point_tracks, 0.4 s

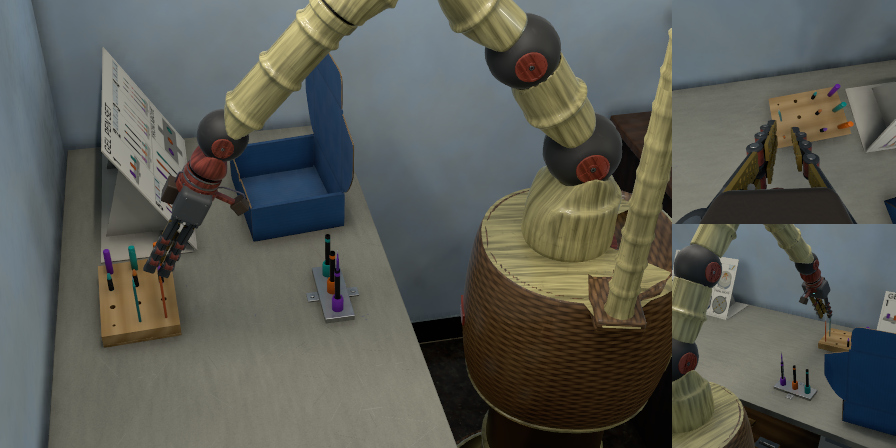R -306 61 1599, -46 72 52, -8 -61 79, 22. Base. Camera 1193, 0 -79 -61
0: (185.0, 207.2, 1.537)
1: (158.4, 265.7, 1.583)
2: (160.0, 250.2, 1.616)
base: (0.000, 0.000, 0.000)

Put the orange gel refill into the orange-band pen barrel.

0: (187.1, 225.1, 1.560)
1: (160.8, 282.3, 1.605)
2: (162.3, 266.5, 1.639)
